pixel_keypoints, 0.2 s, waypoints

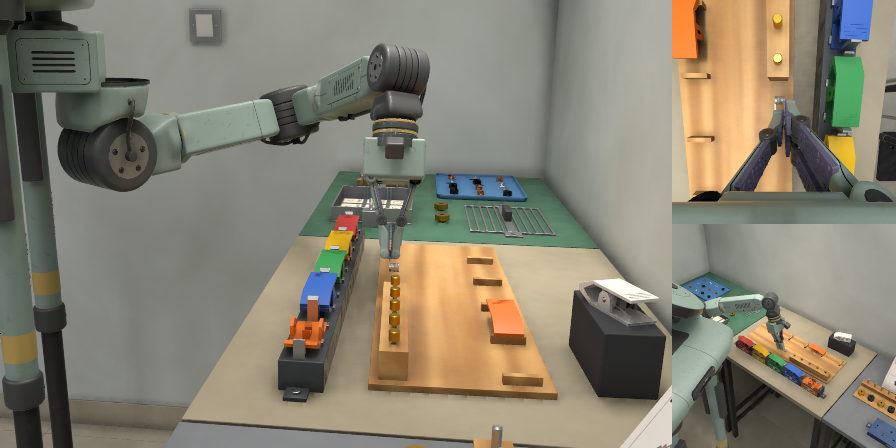R 75 32 1009, -5 100 -6, -100 -4 8, 1. Base. Camera 350, 1 -97 -25

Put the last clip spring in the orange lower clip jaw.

R545379457546514457534513457 B500500500
